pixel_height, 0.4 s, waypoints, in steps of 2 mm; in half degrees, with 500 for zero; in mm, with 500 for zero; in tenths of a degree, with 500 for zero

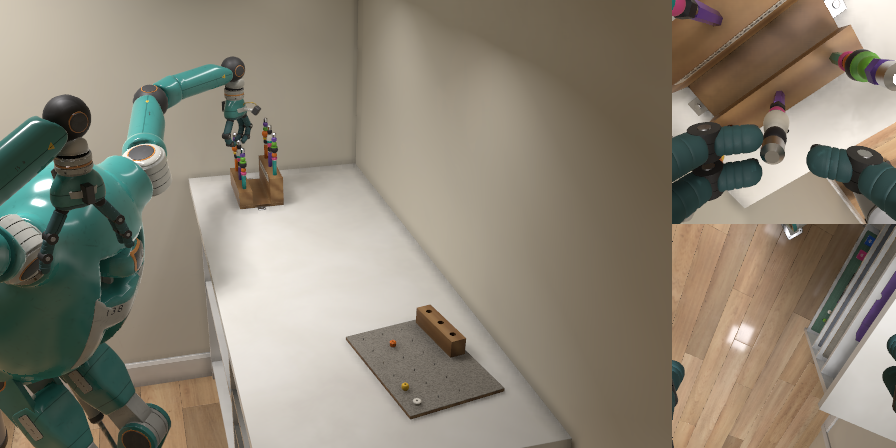R -420 606 1168, -1 100 0, 72 0 70, 126, tips 0 -75 146, 12 74 147, -12 74 147. L -300 802 2252, 0 100 -1, -39 -1 -92, 25, tips 0 22 129, 12 -20 130, -12 -20 131. Base. Camera 1772, 0 43 90, 100 0 0

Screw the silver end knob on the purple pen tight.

R085250583 L236123520500497500533t500516507i500482509m500481509 B500500500
